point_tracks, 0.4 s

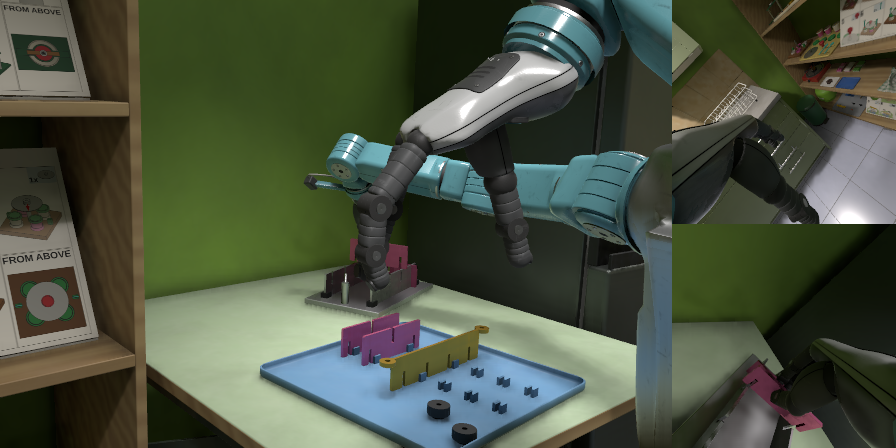R 71 43 1440, 5 97 24, 50 -23 84, 0, tips 15 38 123, 21 52 125, 4 53 124. L 75 22 474, -2 98 18, 91 -6 42, 96, tips 15 12 123, 21 -106 124, 4 -106 125. Base. Camera 400, 3 -98 -18
0: (368.1, 185.9, 1.411)
1: (367.9, 245.3, 1.431)
2: (372.4, 242.8, 1.448)
3: (0.015, 0.038, 0.123)
4: (0.021, 0.052, 0.125)
5: (0.004, 0.053, 0.124)
10: (457.6, 72.8, 0.453)
11: (517.0, 250.1, 0.499)
12: (370.9, 263.1, 0.450)
13: (0.015, 0.012, 0.123)
14: (0.021, -0.106, 0.124)
15: (0.004, -0.106, 0.125)
base: (0.000, 0.000, 0.000)

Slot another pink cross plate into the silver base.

0: (368.1, 191.1, 1.413)
1: (367.8, 250.3, 1.433)
2: (372.4, 247.7, 1.450)
3: (0.016, 0.049, 0.120)
4: (0.020, 0.044, 0.122)
5: (0.004, 0.048, 0.122)
10: (457.8, 72.7, 0.453)
11: (517.2, 250.1, 0.499)
12: (371.2, 263.1, 0.450)
